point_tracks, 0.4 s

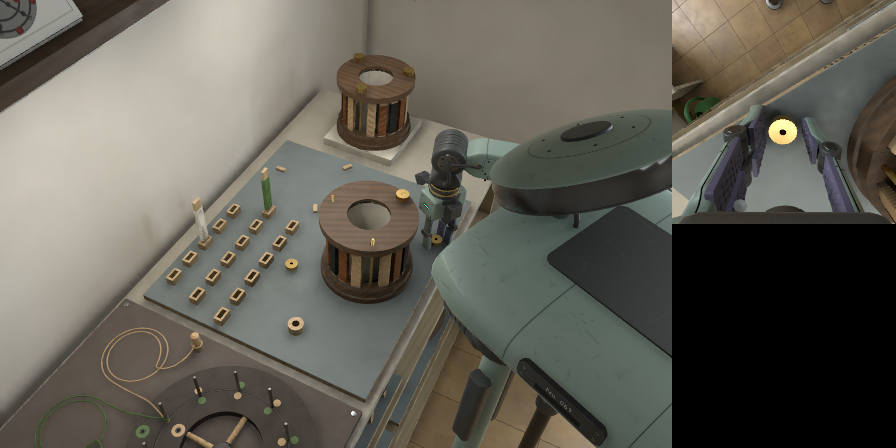R 224 32 1387, 0 70 72, -86 37 -35, 37. Base. Camera 1916, 0 -70 -72
0: (441.6, 198.1, 1.301)
1: (445.3, 232.3, 1.397)
2: (424.8, 241.9, 1.377)
base: (0.000, 0.000, 0.000)

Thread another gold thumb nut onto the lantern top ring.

0: (441.6, 198.1, 1.301)
1: (442.6, 233.6, 1.394)
2: (427.6, 240.6, 1.379)
